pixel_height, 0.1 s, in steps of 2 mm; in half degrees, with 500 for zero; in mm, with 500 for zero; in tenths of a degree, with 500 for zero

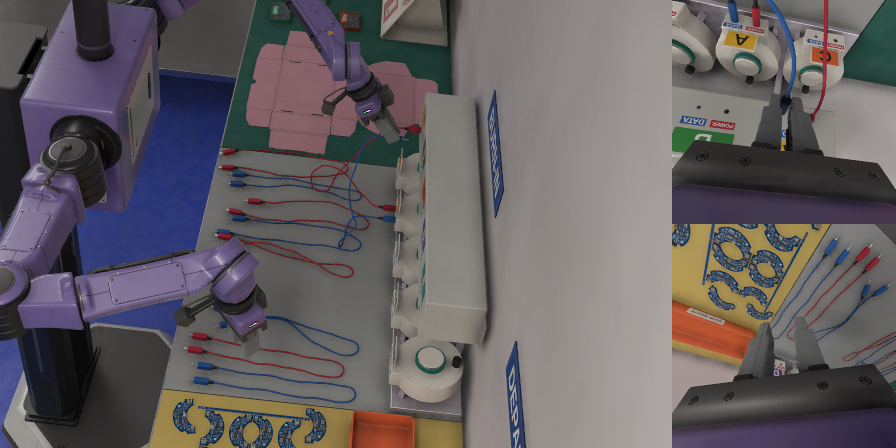R -34 1296 1031, 14 98 10, -59 0 81, 27. L 245 1315 1641, 57 82 -5, 9 1 100, 12. Base. Camera 2329, 6 70 71, 100 -9 0

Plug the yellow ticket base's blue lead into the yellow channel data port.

R244339517 L394133507501498500488 B500500500
